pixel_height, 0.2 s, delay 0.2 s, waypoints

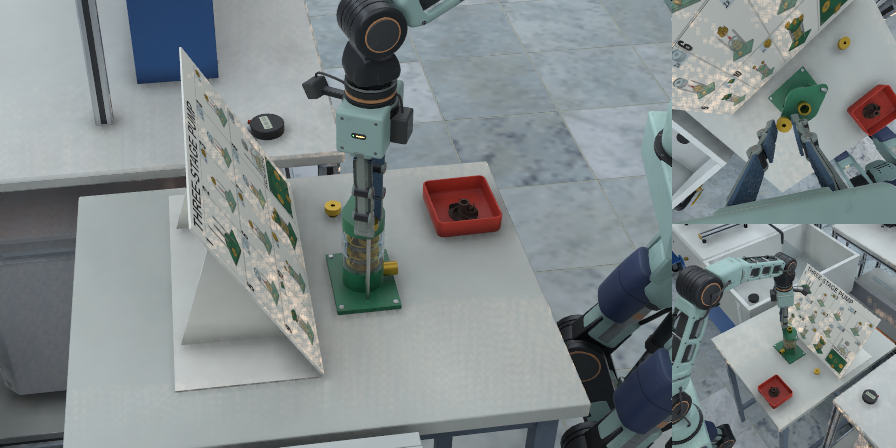R 39 901 1160, 0 100 0, 31 0 95, 27. Base. Camera 1059, 0 62 78, 100 0 0

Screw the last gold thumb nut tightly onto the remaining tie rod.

R368209165500499500505
